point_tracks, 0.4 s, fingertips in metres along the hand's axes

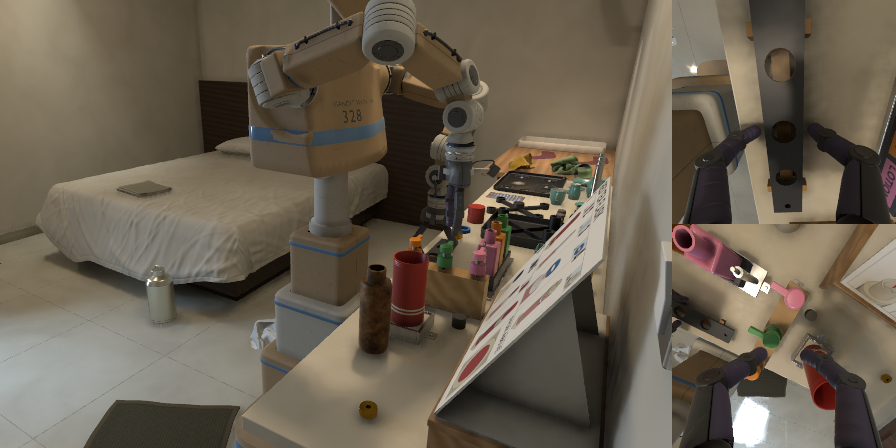R 257 2 1009, -1 94 33, -5 33 -94, 38, tips 0 -27 145, 0 27 146. L 283 88 1328, -1 94 33, 86 18 -48, 54, tips 0 36 146, 0 -35 146. Base. Camera 544, 1 -94 -33
0: (456.9, 170.7, 0.970)
1: (449.2, 219.9, 1.036)
2: (454.2, 228.6, 0.982)
3 thumb: (0.000, -0.027, 0.145)
4 index: (0.000, 0.027, 0.146)
10: (436.2, 214.0, 1.288)
11: (444.9, 256.0, 1.310)
12: (420.5, 250.6, 1.345)
13 thumb: (0.000, 0.036, 0.146)
14 index: (0.000, -0.035, 0.146)
base: (0.000, 0.000, 0.000)

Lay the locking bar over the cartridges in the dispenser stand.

0: (457.0, 170.7, 0.969)
1: (449.2, 220.0, 1.036)
2: (454.3, 228.6, 0.982)
3 thumb: (0.000, -0.027, 0.146)
10: (436.3, 213.8, 1.288)
11: (443.5, 255.4, 1.313)
12: (422.2, 250.7, 1.344)
13 thumb: (0.000, 0.030, 0.145)
14 index: (0.000, -0.026, 0.145)
base: (0.000, 0.000, -0.001)
